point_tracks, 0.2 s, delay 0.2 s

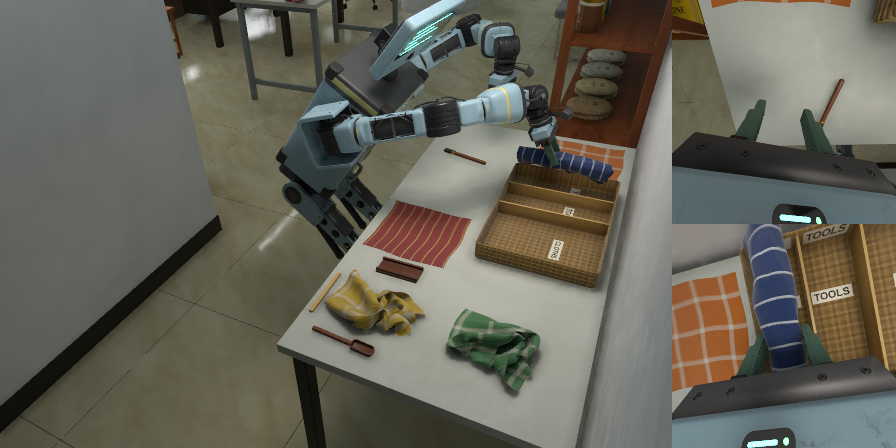R 677 -205 1688, 48 81 34, -46 56 -69, 46. L 577 -418 1931, 7 80 60, -67 48 -56, 50. Base. Camera 1825, -7 -80 -60
0: (541.2, 122.5, 1.648)
1: (556.9, 151.4, 1.711)
2: (552.9, 161.6, 1.665)
10: (502.7, 71.6, 1.859)
11: (493.8, 108.0, 1.912)
12: (503.7, 100.9, 1.951)
base: (0.000, 0.000, 0.000)

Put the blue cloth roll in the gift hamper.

0: (540.9, 122.2, 1.647)
1: (556.5, 151.9, 1.707)
2: (553.1, 160.6, 1.668)
10: (502.5, 71.5, 1.859)
11: (493.7, 108.0, 1.911)
12: (503.6, 100.9, 1.950)
base: (0.013, 0.006, 0.000)
